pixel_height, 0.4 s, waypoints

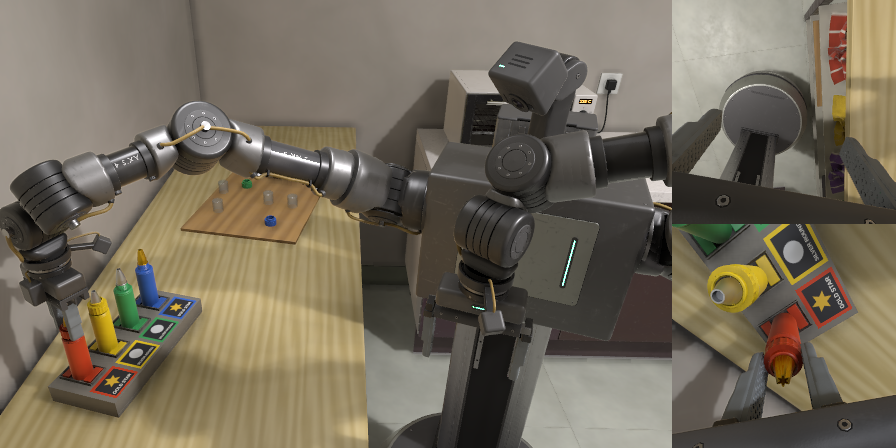R -446 598 692, 1 100 0, 81 -1 -59, 32. L 196 529 555, 0 100 0, -93 0 36, 110. Base. Camera 742, 1 49 87, 100 -1 0

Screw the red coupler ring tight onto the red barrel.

R068326144500500500511 L469357214 B500500500
